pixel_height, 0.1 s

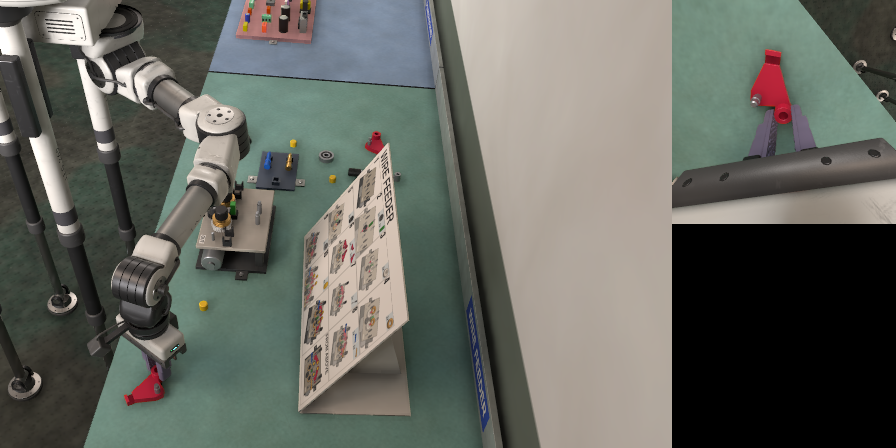R -242 990 654, 1 100 -1, -80 1 60, 19. Base. Camera 1016, 5 69 72, 100 -7 0

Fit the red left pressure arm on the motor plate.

R157364034500501500493 B500500500
